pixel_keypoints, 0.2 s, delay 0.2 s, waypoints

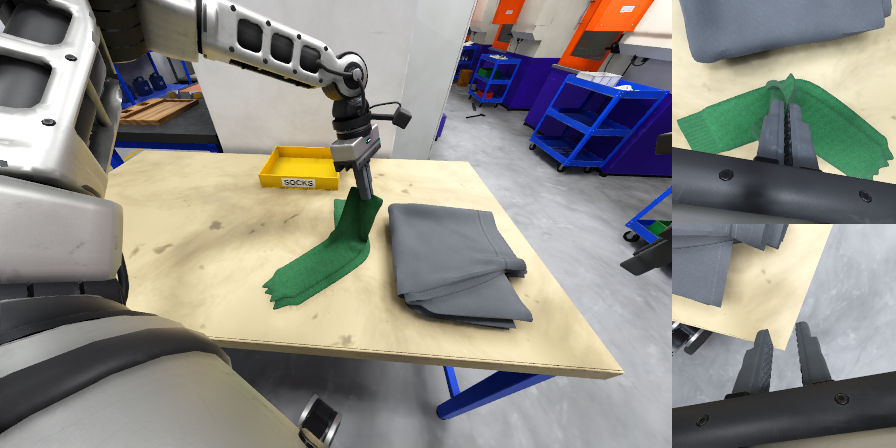R 424 49 308, 8 61 79, 87 -43 24, 23. L 64 -67 471, 25 80 55, -49 59 -64, 3. Base. Head 31 43. Camera 427, 0 -73 -68

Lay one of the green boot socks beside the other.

R895461499 L514376532524460541526453533 B500500500 E499500
